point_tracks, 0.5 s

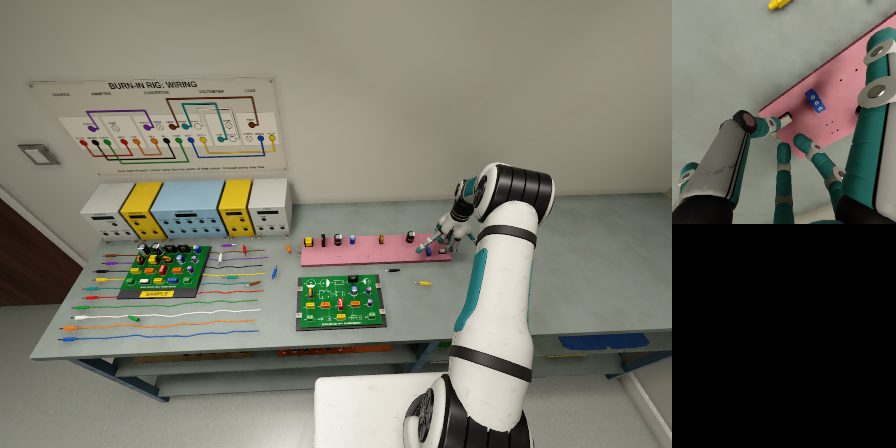R 401 73 1068, -1 66 75, -4 -75 66, 24, tips 0 -20 146, 112 -36 129, 12 16 146, -12 16 147, -113 -37 129. Base. Camera 922, 0 -66 -75
0: (455.3, 221.1, 0.978)
1: (446.7, 247.9, 1.053)
2: (443.3, 238.4, 1.082)
3: (0.000, -0.020, 0.146)
4: (0.112, -0.036, 0.129)
5: (0.012, 0.016, 0.146)
6: (-0.012, 0.016, 0.147)
7: (-0.113, -0.037, 0.129)
base: (0.000, 0.000, 0.000)

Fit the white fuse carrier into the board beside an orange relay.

0: (454.8, 222.8, 0.986)
1: (446.5, 249.2, 1.062)
2: (443.0, 239.7, 1.091)
6: (-0.012, 0.015, 0.147)
7: (-0.112, -0.036, 0.130)
